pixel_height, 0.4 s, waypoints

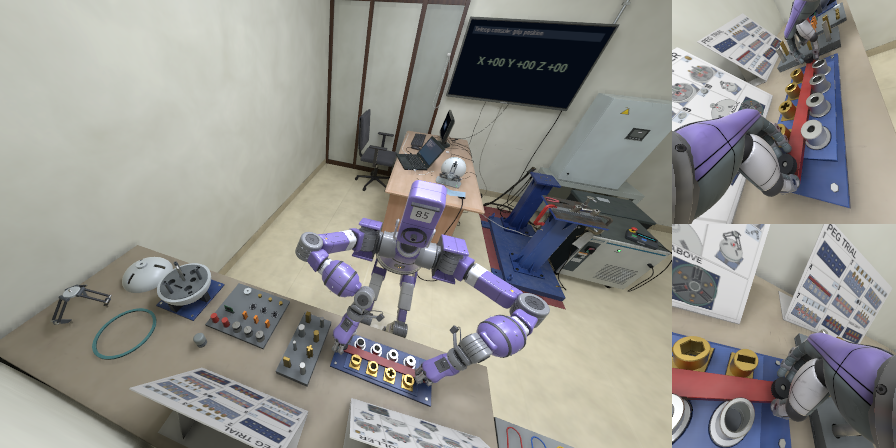R 85 951 429, 0 100 0, -69 0 -72, 32, tips 14 22 124, 23 69 125, 6 70 125, -10 43 56. L 376 950 329, 1 100 0, 96 -1 27, 34, tips 17 -21 124, 24 -71 126, 6 -71 126, -10 -41 59. Base. Camera 1000, 3 63 78, 100 -6 0

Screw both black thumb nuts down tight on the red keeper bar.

R343344049500416500502t500499500i500502500m501502500r500497509 L425374049499417501500t499499500i500499500m500499500r500501506 B500500500
